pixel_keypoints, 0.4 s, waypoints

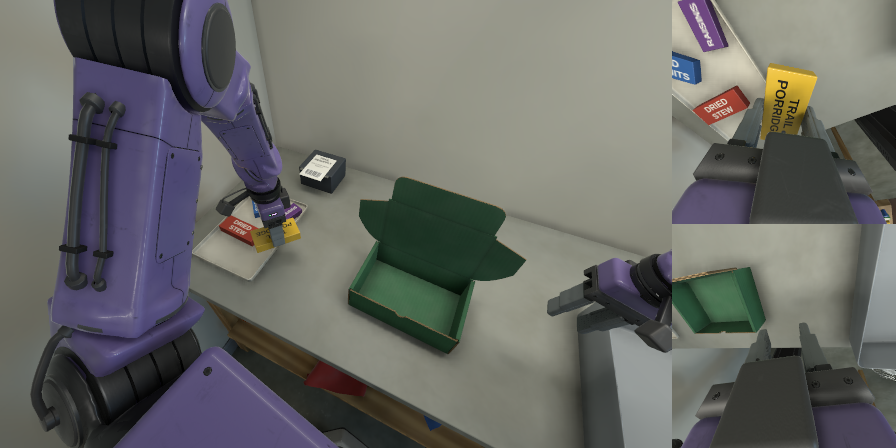R 388 150 483, -22 55 80, 85 51 -11, 42. L -148 18 706, -1 66 75, 41 69 -60, 54. Base. Head 34 49. Camera 662, 0 -66 -75

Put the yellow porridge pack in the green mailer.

R810594500714619500750649500 L510476435522540456497521431 B500500500 E499500
